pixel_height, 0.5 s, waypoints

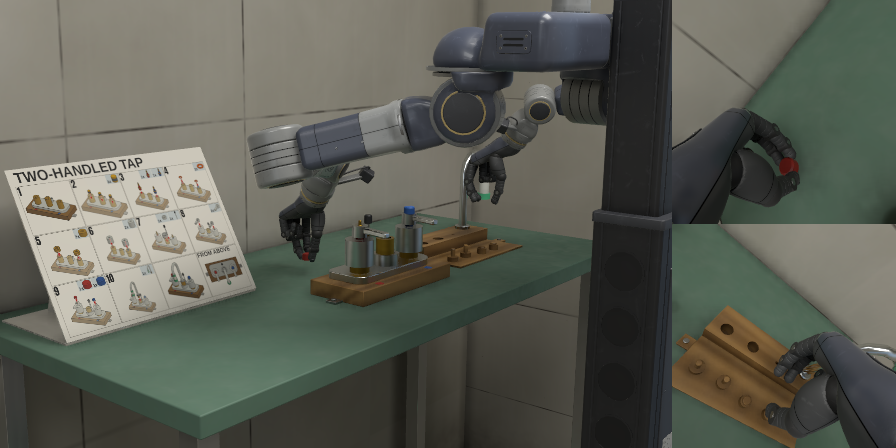R 328 354 1987, 0 100 0, -76 0 65, 32, tips 15 24 124, 24 70 125, 7 70 125, -10 41 66, -22 39 60. L -56 444 1829, 0 100 0, 49 0 -87, 13, tips 16 -33 124, 23 -60 125, 6 -61 125, -10 -40 61, -21 -39 55. Base. Camera 487, 0 20 98, 100 0 0

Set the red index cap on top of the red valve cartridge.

R484196133500500500501t500499500m500500500r500500500l500500500 L331223121500505500487t501479493i499510497m500510496r500500497l500499497 B500500500
